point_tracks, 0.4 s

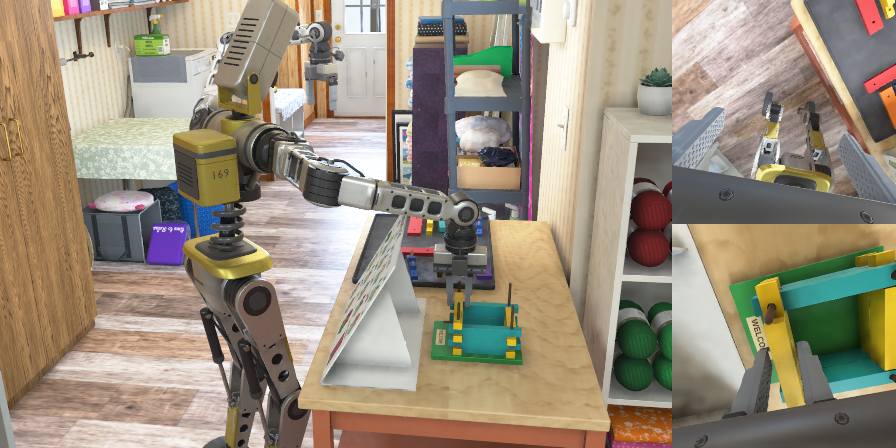R 268 166 1589, 3 94 34, 98 3 -18, 26. L -43 -362 2191, 3 94 34, 57 26 -78, 110. Base. Camera 797, -3 -94 -34
0: (459.3, 247.9, 1.549)
1: (447.2, 298.6, 1.593)
2: (468.4, 299.7, 1.585)
10: (319.5, 61.8, 2.150)
11: (333.0, 105.4, 2.140)
12: (309.2, 99.6, 2.242)
base: (0.000, 0.000, 0.000)

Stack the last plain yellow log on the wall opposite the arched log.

0: (462.2, 225.6, 1.551)
1: (450.0, 276.8, 1.596)
2: (471.2, 277.9, 1.587)
10: (319.6, 61.9, 2.151)
11: (333.1, 105.4, 2.140)
12: (309.3, 99.6, 2.242)
